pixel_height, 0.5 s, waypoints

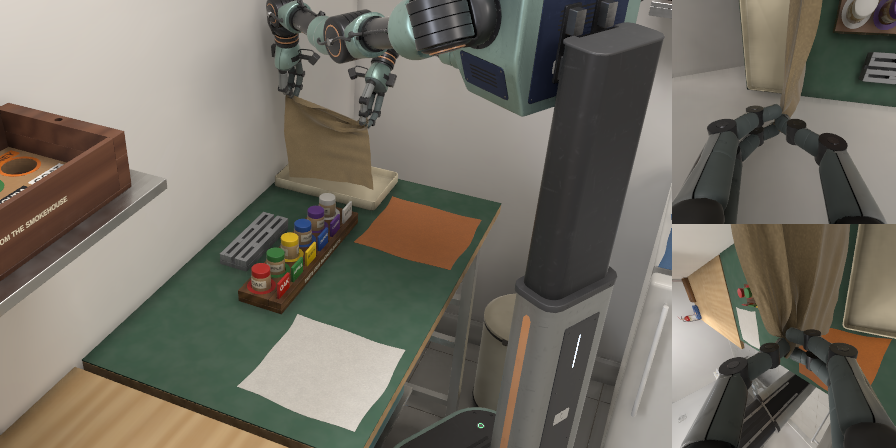R 83 857 1824, -31 71 -64, 30 71 64, 0, tips 0 -1 144, 12 10 146, -12 12 144. L -102 824 1904, 3 98 18, -40 17 -90, 0, tips 0 -1 143, 12 -10 145, -12 -11 145. Base. Camera 1106, 1 54 84, 100 -2 0

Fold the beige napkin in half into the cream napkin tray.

R363122240500500500500t500517490i500484493m500490496 L290093279503501500501t500485491i500511495m500514494 B500500500
